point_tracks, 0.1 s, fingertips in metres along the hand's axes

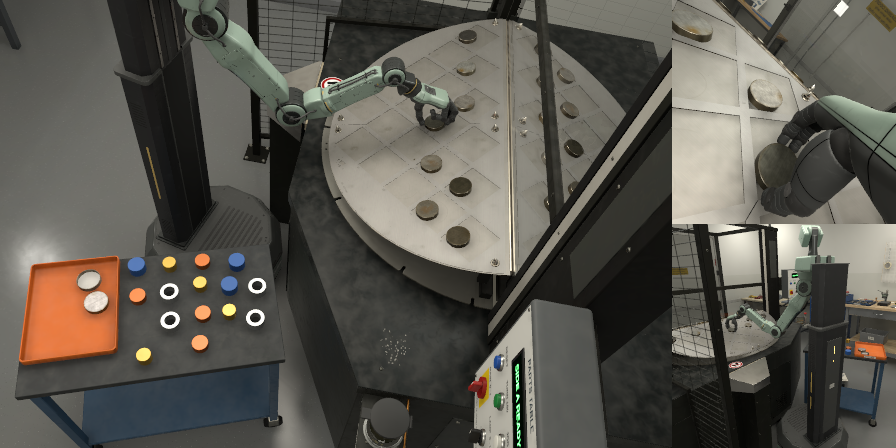R 329 -349 1920, 14 61 78, 99 -9 -11, 63, tips 20 16 149, 31 97 150, 8 97 150, -13 48 76. Base. Camera 2292, 9 -58 -81
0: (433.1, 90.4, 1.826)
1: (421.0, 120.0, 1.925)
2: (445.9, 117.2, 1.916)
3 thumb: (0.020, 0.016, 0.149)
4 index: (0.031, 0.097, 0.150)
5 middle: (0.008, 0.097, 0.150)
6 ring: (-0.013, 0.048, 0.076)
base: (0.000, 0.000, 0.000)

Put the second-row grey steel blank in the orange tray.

0: (433.6, 90.4, 1.826)
1: (423.6, 119.8, 1.923)
2: (444.1, 117.5, 1.916)
3 thumb: (0.020, 0.021, 0.149)
4 index: (0.031, 0.093, 0.150)
5 middle: (0.008, 0.095, 0.149)
6 ring: (-0.013, 0.048, 0.074)
